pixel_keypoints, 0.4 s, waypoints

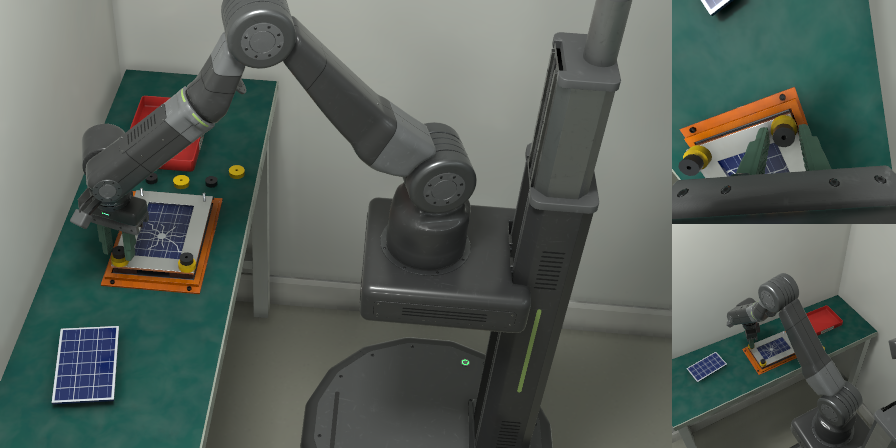R -390 46 1875, -4 73 68, -94 -26 22, 34. Base. Camera 1376, 4 -74 -68

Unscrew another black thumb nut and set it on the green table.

R277462500286552493282521507
